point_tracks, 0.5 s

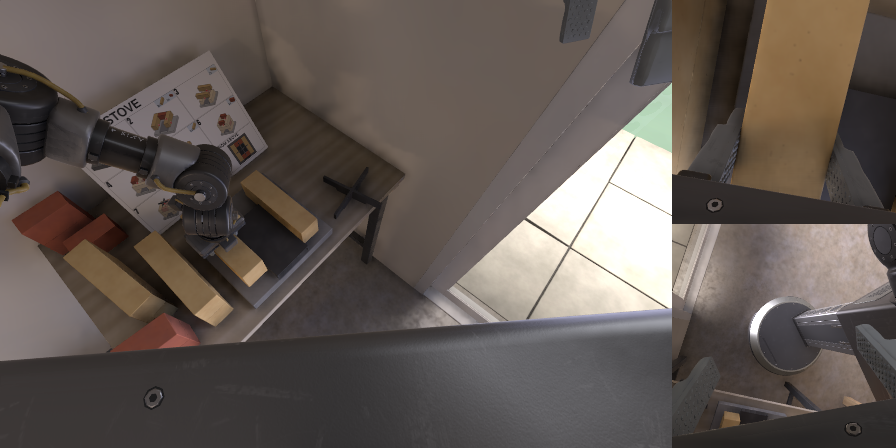R 193 -130 222, 23 77 60, -18 64 -75, 110. L -268 40 739, -23 27 93, 67 -65 36, 57. Base. Camera 1496, 0 -47 -88
0: (681.4, -243.3, 0.150)
1: (573.7, 22.7, 0.271)
2: (665.2, 61.6, 0.174)
10: (214.4, 226.7, 0.627)
11: (233.5, 229.2, 0.753)
12: (207.4, 251.3, 0.725)
base: (0.000, 0.000, 0.000)

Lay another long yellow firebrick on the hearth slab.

0: (685.4, -243.9, 0.149)
1: (575.3, 23.2, 0.270)
2: (668.1, 62.9, 0.173)
10: (219.7, 234.6, 0.653)
11: (235.7, 237.0, 0.777)
12: (213.9, 255.7, 0.754)
